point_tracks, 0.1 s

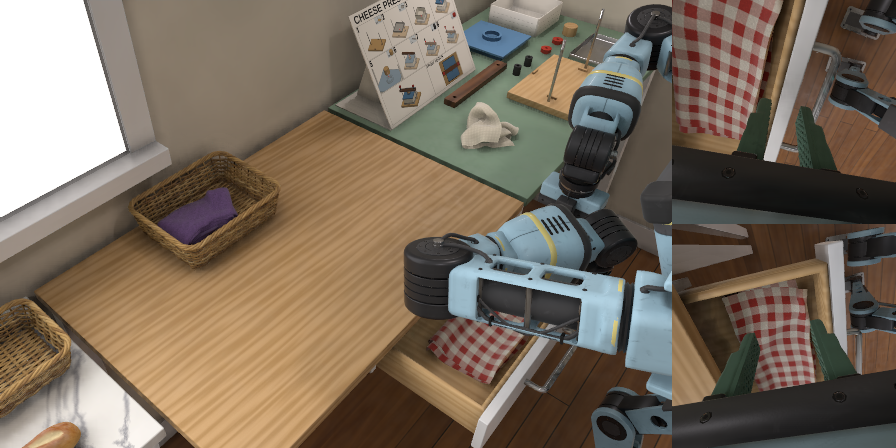R 443 22 1195, 1 74 67, 77 43 -48, 50. L 408 164 1111, -10 68 72, 77 51 -38, 25. Base. Camera 1687, 0 -74 -68
0: (575.1, 187.0, 1.114)
1: (542.8, 226.8, 1.211)
2: (576.4, 242.2, 1.178)
10: (583.0, 271.7, 1.025)
11: (568.7, 319.7, 1.103)
12: (546.1, 305.6, 1.120)
base: (0.000, 0.000, 0.000)

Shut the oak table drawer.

0: (577.7, 169.0, 1.105)
1: (543.3, 209.8, 1.204)
2: (580.5, 226.5, 1.167)
10: (615.8, 286.2, 1.013)
11: (592.9, 330.3, 1.097)
12: (569.5, 313.6, 1.112)
